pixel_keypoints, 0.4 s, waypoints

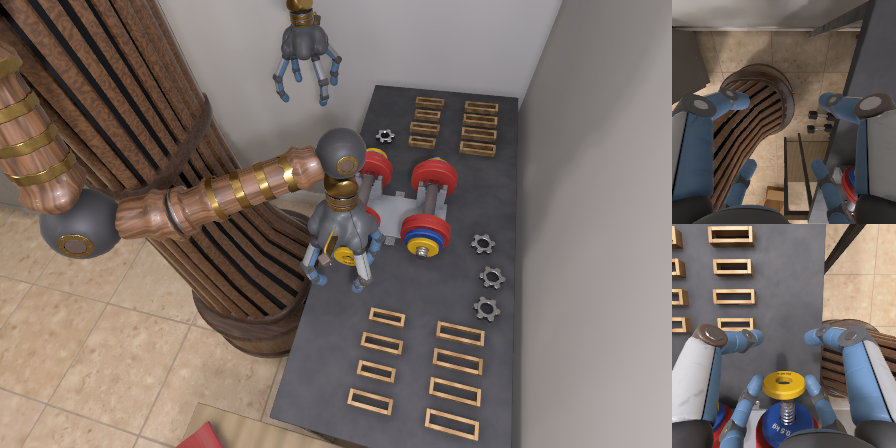R 17 94 796, 3 74 67, -48 -58 66, 88, tips 0 -52 179, 51 0 178, 2 56 179, -56 -2 179. L -75 -395 1088, 6 65 76, 87 -41 28, 136, tips 0 78 179, 77 0 179, 0 -78 179, -77 0 179. Base. Camera 1621, -9 -54 -84

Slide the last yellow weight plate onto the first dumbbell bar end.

R506493523518576529497532515t500500500i500500500m489479494r521510495 L469234500496284499450308502t500500500i500500500m500500500r500500500 B500500500
